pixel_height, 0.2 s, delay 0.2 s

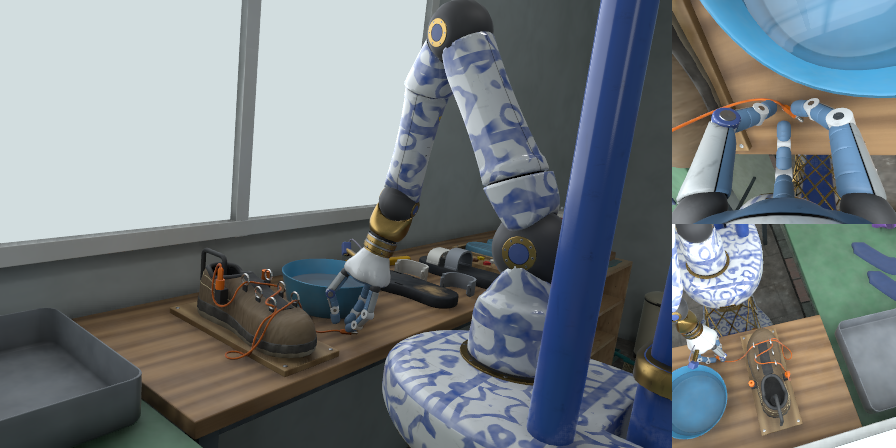R 56 404 1039, -30 95 -1, 95 30 3, 20, tips 0 -18 147, 16 9 146, -15 9 146. Base. Camera 431, 2 20 98, 100 -9 0

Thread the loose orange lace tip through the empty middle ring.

R343325016499507499501t500500500i499500500m500500501 B500500500
